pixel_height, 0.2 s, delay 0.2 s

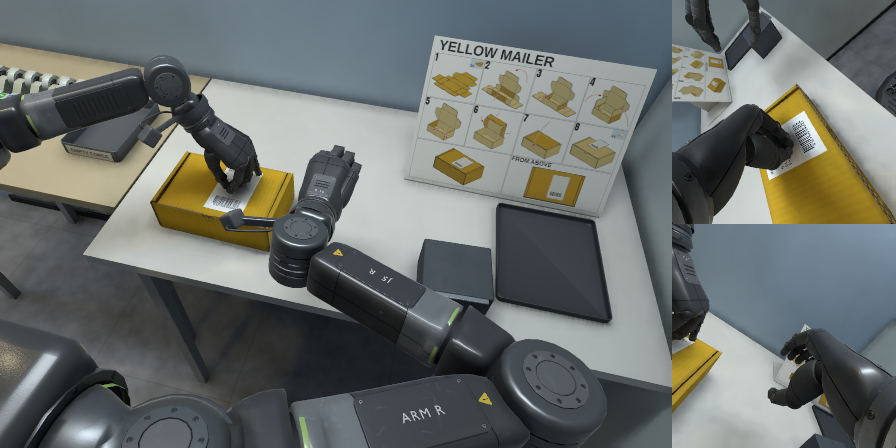R 3 539 527, 15 79 59, 20 -61 76, 57, tips 15 11 124, 21 83 125, 4 83 125, -13 83 122, -27 85 109. L -185 624 607, -12 99 6, -96 -14 25, 0, tips 14 -41 124, 21 -50 125, 4 -49 125, -12 -51 122, -28 -89 109. Base. Camera 712, 2 77 64, 100 -3 0

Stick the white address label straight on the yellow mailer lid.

R326185172500500500501t500500500i500500500m500500500r500500500l500500500 L223187100500500501501t501497499i500501500m500500500r500499500l500499500 B500500500
